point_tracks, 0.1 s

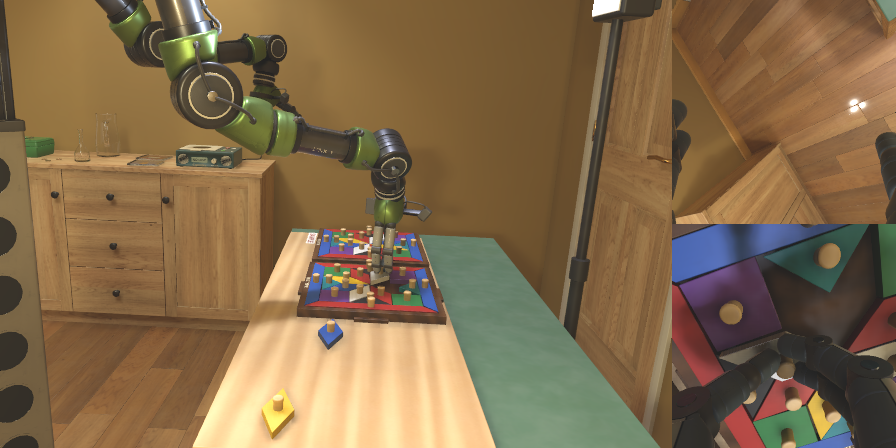R 97 83 1155, -7 98 17, -24 14 -96, 2, tips 0 -11 145, 12 4 145, -12 12 146. L -159 -261 1646, 30 78 56, -63 60 -49, 126, tips 0 75 145, 12 -74 147, -12 -74 147. Base. Camera 427, 4 -97 -25
0: (388.2, 205.3, 1.135)
1: (383.9, 262.9, 1.166)
2: (382.1, 265.3, 1.145)
3: (0.000, -0.011, 0.145)
4: (0.012, 0.004, 0.145)
5: (-0.012, 0.012, 0.146)
10: (264.3, 94.5, 1.579)
11: (262.0, 145.6, 1.610)
12: (296.6, 119.2, 1.682)
13: (0.000, 0.075, 0.145)
14: (0.012, -0.074, 0.147)
15: (-0.012, -0.074, 0.147)
base: (0.000, 0.000, 0.000)

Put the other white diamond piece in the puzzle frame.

0: (387.9, 208.6, 1.138)
1: (383.5, 266.1, 1.167)
2: (381.9, 268.3, 1.148)
3: (0.000, -0.008, 0.143)
5: (-0.012, 0.006, 0.144)
10: (264.3, 94.6, 1.579)
11: (262.0, 145.6, 1.610)
12: (296.6, 119.2, 1.682)
